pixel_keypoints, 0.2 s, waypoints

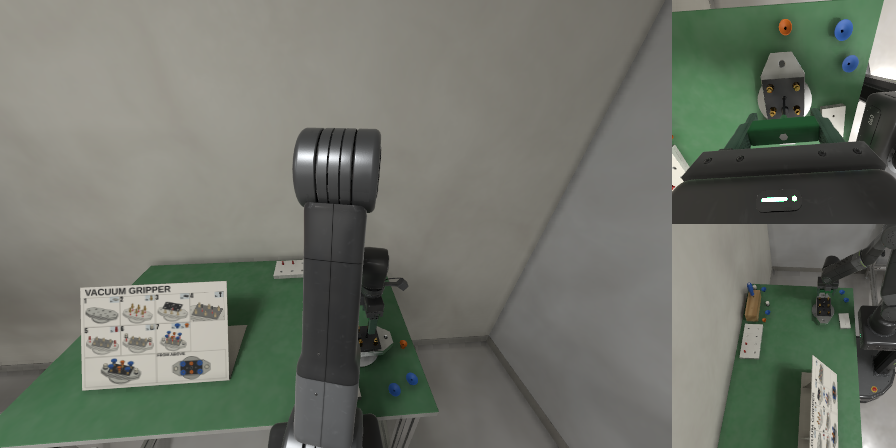R 103 297 706, 0 87 49, 10 49 -87, 75. Base. Camera 1601, 0 -87 -49

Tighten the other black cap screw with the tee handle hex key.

R533597501523624488540654515 B500500500
